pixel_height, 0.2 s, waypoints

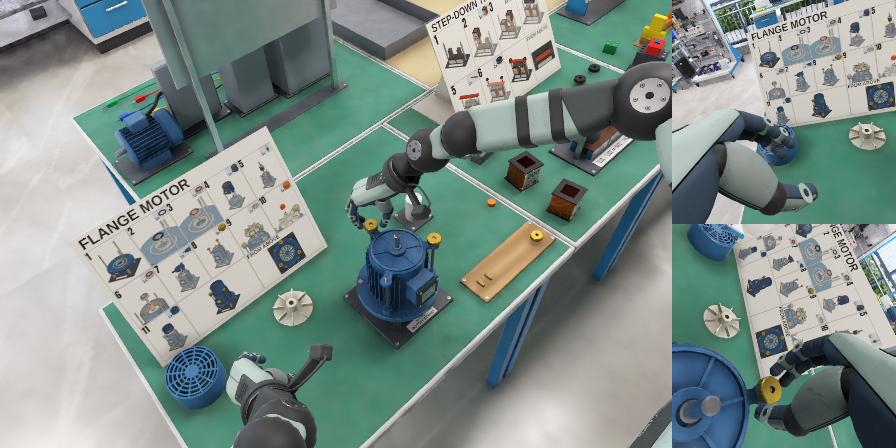R -4 712 590, 1 100 1, -98 1 20, 27, tips 11 19 105, 21 58 105, 5 58 105, -9 34 51. L -154 673 293, 21 86 47, 91 0 -41, 38, tips 13 -14 104, 20 -65 106, 5 -65 106, -8 -34 56. Base. Camera 902, -7 77 64, 100 10 0

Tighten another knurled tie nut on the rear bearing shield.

R370221190500441501500t501501500m500500500r500500503 L273371229500500500499t500500500i500500500m500500500r500500500 B500500500
